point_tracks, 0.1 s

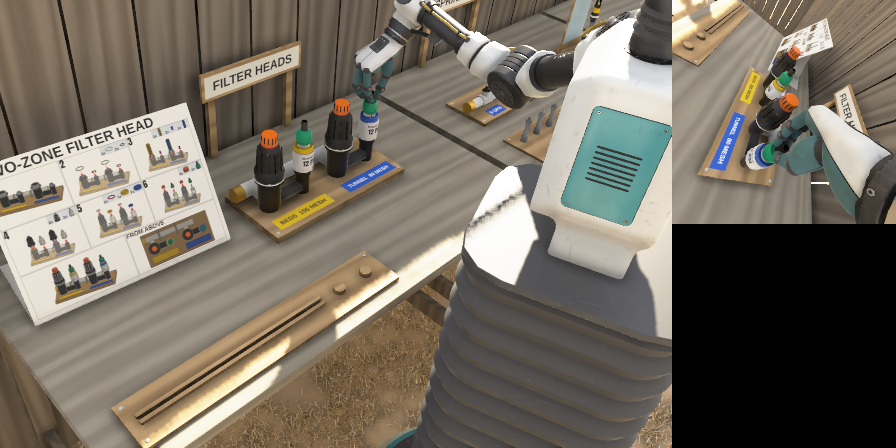R 83 -300 1584, -9 75 65, -86 28 -44, 6, tips 15 33 124, 24 53 125, 6 56 124, -10 43 56, -22 42 51. Base. Camera 987, 6 -76 -65
0: (376.8, 47.1, 1.506)
1: (375.0, 93.4, 1.590)
2: (365.7, 95.6, 1.579)
3: (0.015, 0.033, 0.124)
4: (0.024, 0.053, 0.125)
5: (0.006, 0.056, 0.124)
6: (-0.010, 0.043, 0.056)
7: (-0.022, 0.042, 0.051)
base: (0.000, 0.000, 0.000)

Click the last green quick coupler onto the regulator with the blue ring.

0: (376.7, 51.9, 1.514)
1: (374.2, 98.1, 1.596)
2: (367.1, 99.8, 1.587)
3: (0.017, 0.049, 0.120)
4: (0.022, 0.047, 0.122)
5: (0.005, 0.050, 0.122)
6: (-0.010, 0.042, 0.056)
7: (-0.021, 0.041, 0.051)
